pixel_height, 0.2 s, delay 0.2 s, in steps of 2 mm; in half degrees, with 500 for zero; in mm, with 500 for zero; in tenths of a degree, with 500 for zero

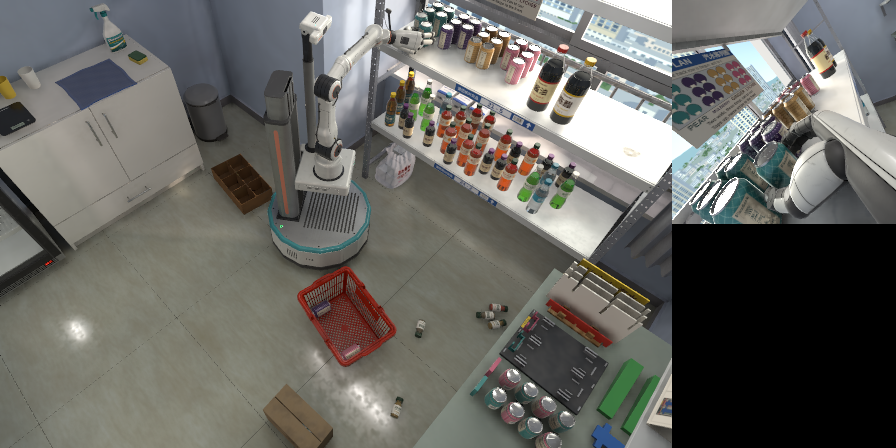R 457 1187 2068, 62 26 74, 77 -1 -64, 66, tips 22 22 176, 34 108 178, 9 109 178, -15 61 79, -31 59 72. Base. Camera 2333, 0 81 59, 100 -1 0

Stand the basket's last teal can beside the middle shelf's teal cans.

R422033573499499502510t499497500i500505500m500505500r501496508l501496509
